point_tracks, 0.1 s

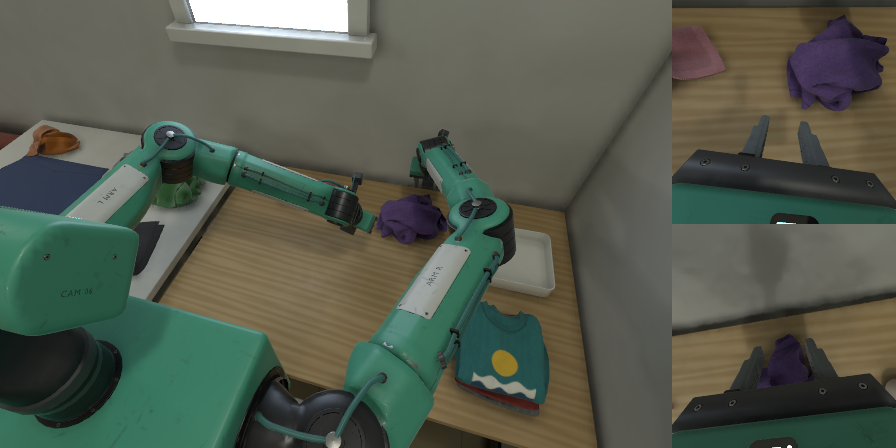R 287 -131 1103, 17 26 95, 96 19 -22, 55. L 76 -2 1002, 31 18 93, 85 37 -36, 39. Base. Camera 871, -5 -64 -77
0: (430.2, 165.1, 0.989)
1: (414.6, 179.2, 1.111)
2: (439.0, 183.0, 1.095)
10: (350.0, 213.7, 0.891)
11: (370.8, 226.3, 0.992)
12: (352.5, 218.6, 1.013)
base: (0.000, 0.000, 0.000)

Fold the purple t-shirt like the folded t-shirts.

0: (429.8, 166.6, 0.996)
1: (414.4, 180.4, 1.119)
2: (438.6, 184.3, 1.102)
10: (357.3, 215.3, 0.901)
11: (377.6, 227.0, 1.002)
12: (359.4, 219.3, 1.024)
